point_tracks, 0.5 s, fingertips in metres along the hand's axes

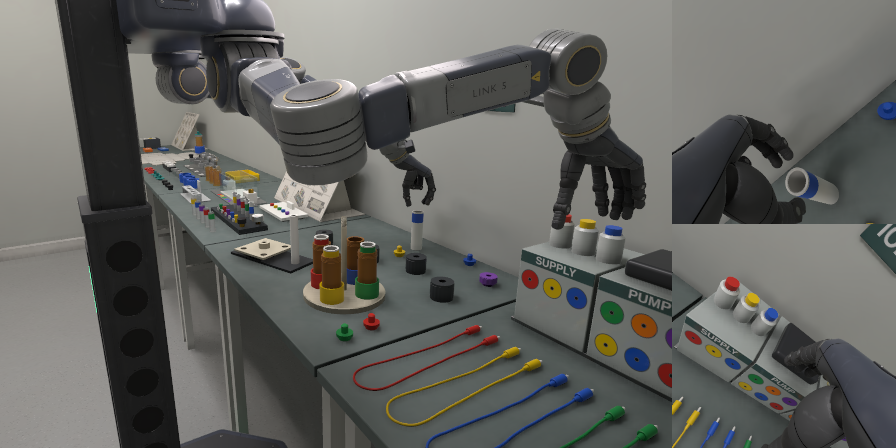R 358 -13 663, 1 96 29, 86 -15 48, 96, tips 15 -12 123, 21 106 124, 4 106 125, -13 107 122, -28 104 102. L 232 -66 1311, 1 96 29, -92 12 -37, 40, tips 14 -19 124, 24 -75 125, 6 -75 126, -10 -40 66, -21 -39 59. Base. Camera 1245, -1 -96 -29
0: (596.3, 129.4, 0.629)
1: (557.9, 219.9, 0.635)
2: (606.7, 208.6, 0.691)
3 thumb: (0.015, -0.012, 0.123)
4 index: (0.021, 0.106, 0.124)
5 middle: (0.004, 0.106, 0.125)
6 ring: (-0.013, 0.107, 0.122)
7 little: (-0.028, 0.104, 0.102)
10: (418.4, 158.0, 1.277)
11: (407.3, 201.1, 1.300)
12: (425.4, 199.0, 1.323)
13 thumb: (0.014, -0.019, 0.124)
14 index: (0.024, -0.075, 0.125)
15 middle: (0.006, -0.075, 0.126)
16 ring: (-0.010, -0.040, 0.066)
17 little: (-0.021, -0.039, 0.059)
base: (0.000, 0.000, 0.000)

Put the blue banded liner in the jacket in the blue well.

0: (596.2, 129.9, 0.628)
1: (557.8, 220.4, 0.635)
2: (606.7, 209.0, 0.691)
10: (418.9, 161.5, 1.285)
11: (407.9, 204.2, 1.309)
12: (426.0, 202.1, 1.331)
13 thumb: (0.015, -0.020, 0.124)
15 middle: (0.006, -0.075, 0.125)
